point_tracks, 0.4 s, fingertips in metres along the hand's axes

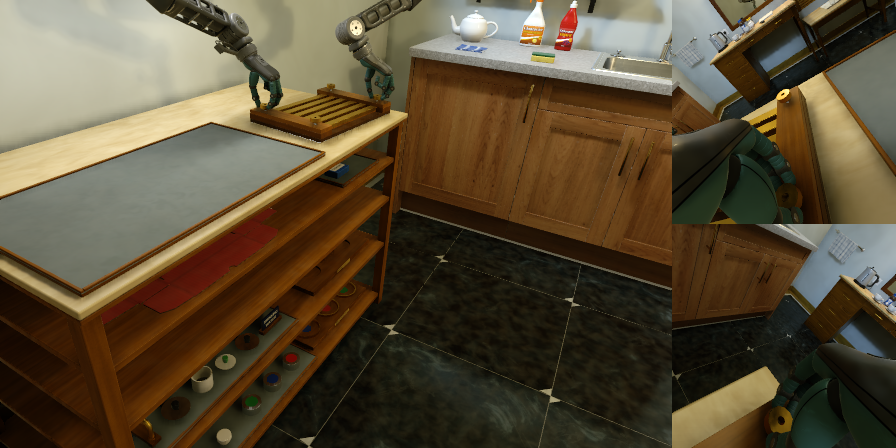R 138 -427 1576, -5 86 51, 100 9 -4, 22, tips 15 27 124, 24 63 125, 6 64 125, -10 42 57. L -212 -360 1426, -5 87 49, -95 -19 25, 21, tips 16 -27 124, 24 -63 125, 6 -65 125, -10 -41 58. Base. Camera 1295, 5 -87 -50
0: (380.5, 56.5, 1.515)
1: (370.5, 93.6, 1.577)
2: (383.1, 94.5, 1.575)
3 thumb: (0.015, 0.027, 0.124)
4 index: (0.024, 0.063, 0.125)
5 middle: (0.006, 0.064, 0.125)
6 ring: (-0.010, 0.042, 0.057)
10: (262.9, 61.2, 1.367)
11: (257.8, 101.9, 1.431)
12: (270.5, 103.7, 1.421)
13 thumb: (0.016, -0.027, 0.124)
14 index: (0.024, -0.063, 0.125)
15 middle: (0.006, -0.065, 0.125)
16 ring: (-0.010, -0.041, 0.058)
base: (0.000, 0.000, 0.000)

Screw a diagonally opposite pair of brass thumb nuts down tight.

0: (380.6, 56.5, 1.516)
1: (374.3, 93.0, 1.586)
2: (379.7, 95.1, 1.568)
3 thumb: (0.016, 0.041, 0.121)
4 index: (0.023, 0.056, 0.123)
5 middle: (0.006, 0.056, 0.123)
6 ring: (-0.010, 0.043, 0.056)
10: (262.9, 60.7, 1.367)
11: (262.7, 101.2, 1.436)
12: (265.2, 103.5, 1.416)
13 thumb: (0.015, -0.038, 0.121)
14 index: (0.022, -0.058, 0.123)
15 middle: (0.006, -0.058, 0.122)
16 ring: (-0.010, -0.042, 0.056)
